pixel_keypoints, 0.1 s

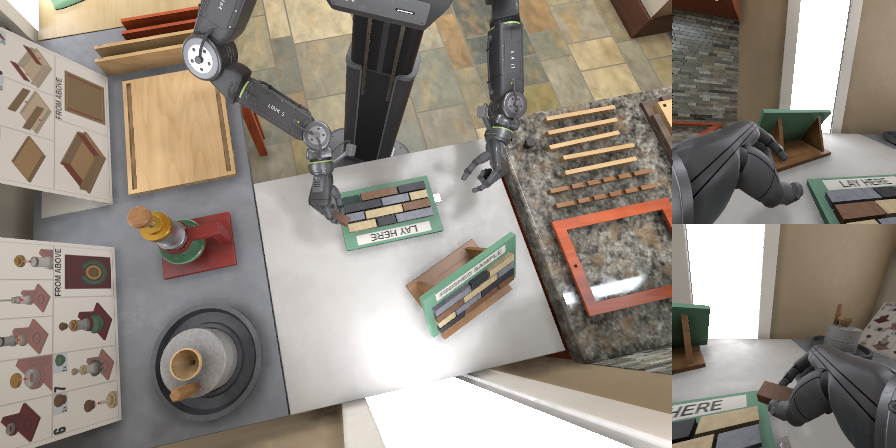R 8 -21 905, 47 64 61, -41 77 -50, 8, tips 13 25 104, 13 55 105, 5 38 53, -8 35 47, -18 35 43. L 338 -103 902, -64 64 42, -38 -75 54, 19, tips 12 -17 105, 12 -62 105, 5 -37 62, -8 -34 55, -18 -32 50. Base. Camera 938, 0 -28 -96

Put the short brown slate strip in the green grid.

R481423517508459518508469522t501510498i501491498m500500500r500500500l501499501 L673385500629431498637444502t500499499i500500500m500500500r500500500l500500500 B500500500
